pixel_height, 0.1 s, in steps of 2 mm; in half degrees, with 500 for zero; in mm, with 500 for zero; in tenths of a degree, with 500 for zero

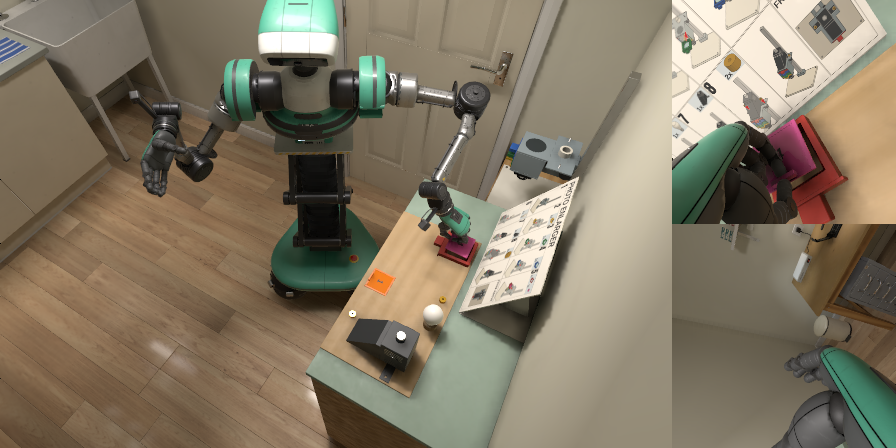R -439 748 720, 63 -16 -76, -65 43 -63, 96, tips 15 -12 123, 21 106 124, 4 106 125, -13 107 122, -28 104 102. L 317 1164 778, -3 99 15, -89 -9 45, 0, tips 17 -39 107, 19 -57 107, 6 -45 63, -10 -43 56, -22 -42 51. Base. Camera 2064, -3 81 59, 100 4 0

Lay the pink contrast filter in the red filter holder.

R166168658 L450238450501494500500t501496498i501504497m500500500r500501500l501500500 B500500500
